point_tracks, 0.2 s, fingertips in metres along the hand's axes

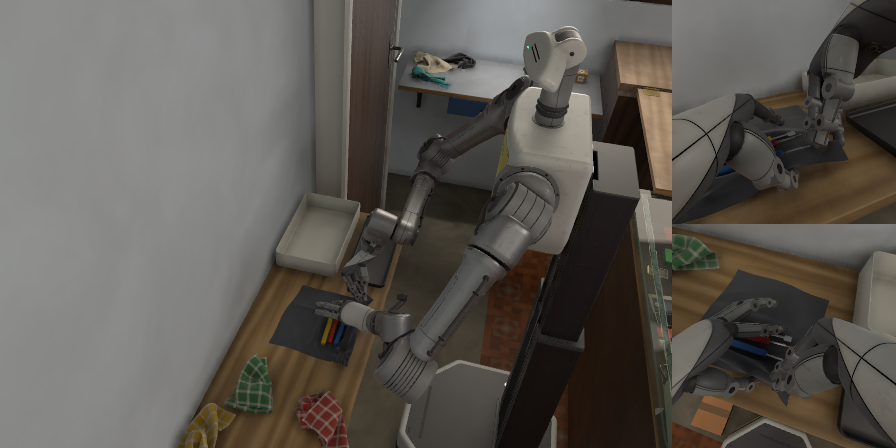R 75 216 1751, 24 96 16, -87 14 47, 0, tips 17 44 136, 26 52 135, 7 54 137, -11 52 132. L 47 263 1746, -6 27 96, 93 37 -5, 93, tips 15 -26 134, 25 -115 134, 5 -155 119, -18 -150 110. Base. Camera 1371, 1 -75 -66
0: (350.9, 258.0, 1.732)
1: (363.9, 296.7, 1.746)
2: (357.8, 297.3, 1.756)
3 thumb: (0.017, 0.044, 0.136)
4 index: (0.026, 0.052, 0.135)
5 middle: (0.007, 0.054, 0.137)
6 ring: (-0.011, 0.052, 0.132)
10: (355.0, 308.0, 1.631)
11: (369.2, 320.9, 1.743)
12: (333.1, 306.4, 1.748)
13 thumb: (0.015, -0.026, 0.134)
14 index: (0.025, -0.115, 0.134)
15 middle: (0.005, -0.155, 0.119)
16 ring: (-0.018, -0.150, 0.110)
base: (0.000, 0.000, 0.000)

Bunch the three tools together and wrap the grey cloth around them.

0: (350.9, 258.1, 1.731)
1: (363.8, 296.8, 1.746)
2: (357.7, 297.4, 1.755)
3 thumb: (0.018, 0.055, 0.132)
4 index: (0.024, 0.047, 0.133)
5 middle: (0.006, 0.049, 0.134)
6 ring: (-0.012, 0.052, 0.132)
10: (353.6, 310.7, 1.624)
11: (368.1, 323.5, 1.737)
12: (331.7, 308.8, 1.742)
13 thumb: (0.015, -0.025, 0.134)
14 index: (0.025, -0.117, 0.133)
16 ring: (-0.018, -0.149, 0.111)
